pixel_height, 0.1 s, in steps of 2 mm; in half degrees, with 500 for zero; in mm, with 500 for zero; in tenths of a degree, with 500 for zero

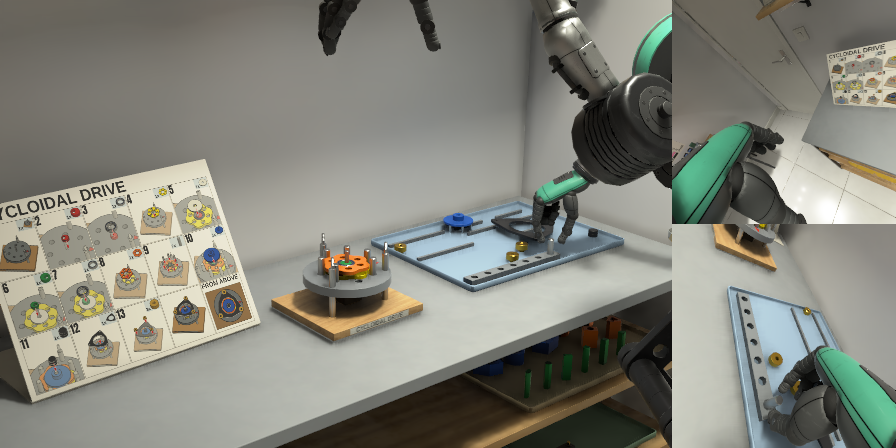R 425 722 1945, -1 100 1, -100 -1 8, 12, tips 15 28 124, 15 66 126, 6 43 74, -10 40 66, -22 39 59. L 52 207 1199, 0 100 -1, 100 0 3, 96, tips 15 12 123, 21 -106 124, 4 -106 125, -13 -107 122, -28 -104 102. Base. Camera 1572, 0 34 94, 100 0 0

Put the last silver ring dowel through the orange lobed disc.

R551238423500500500500t500500500i500500500m500500500r500500499l500500500 L380040683 B500500500
